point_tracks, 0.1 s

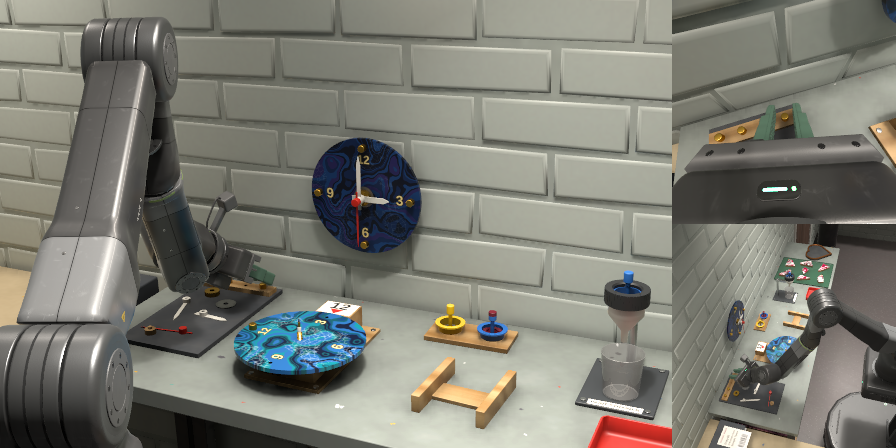R -128 87 1601, 55 31 77, 76 19 -62, 24. Base. Camera 649, -4 -94 -33
0: (213.1, 254.2, 1.508)
1: (250.2, 271.8, 1.615)
2: (268.6, 277.5, 1.588)
base: (0.000, 0.000, 0.000)

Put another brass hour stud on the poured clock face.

0: (213.8, 258.8, 1.511)
1: (250.7, 276.1, 1.617)
2: (269.2, 281.9, 1.590)
